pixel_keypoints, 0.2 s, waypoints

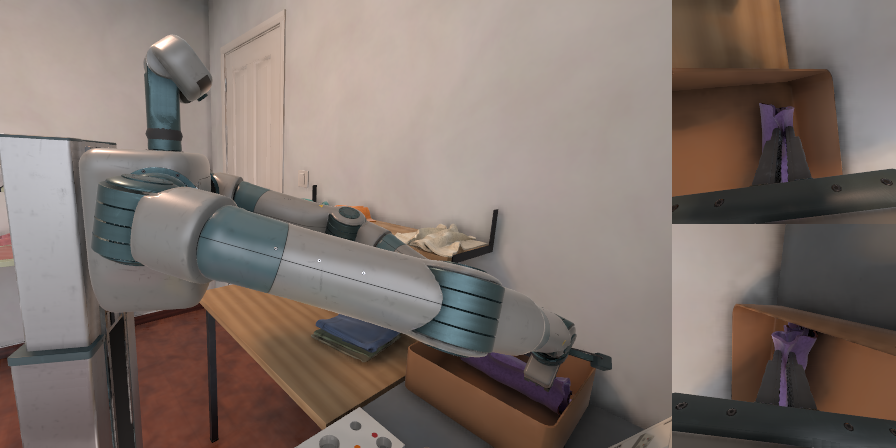R 503 363 774, 42 63 65, -59 73 -33, 9. L 395 337 899, 45 64 62, 59 -73 33, 8. Base. Camera 564, 4 -98 -19

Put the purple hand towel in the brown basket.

R704712488706739484701751486 L628661490636690486633699487 B500500500
